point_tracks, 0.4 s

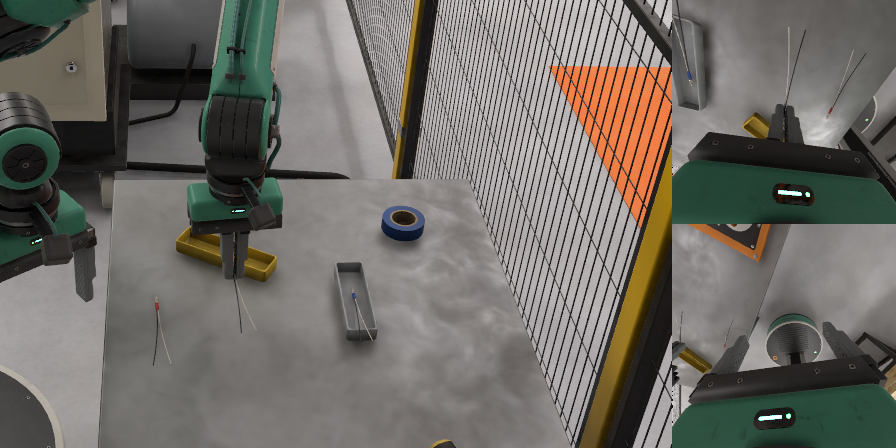R -313 89 1161, -8 80 59, -74 35 -58, 110. L -131 55 1431, -7 80 59, -97 8 -23, 3. Camera 969, 8 -80 -59
0: (23.5, 216.0, 1.090)
1: (87.0, 285.2, 1.199)
2: (-24.9, 334.9, 1.123)
10: (234.2, 189.2, 1.360)
11: (223.5, 267.1, 1.428)
12: (241.5, 265.4, 1.433)

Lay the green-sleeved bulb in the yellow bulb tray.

0: (23.2, 216.1, 1.090)
1: (87.0, 285.2, 1.198)
2: (-24.9, 335.1, 1.123)
10: (228.7, 174.0, 1.370)
11: (219.7, 252.6, 1.438)
12: (234.6, 249.7, 1.445)
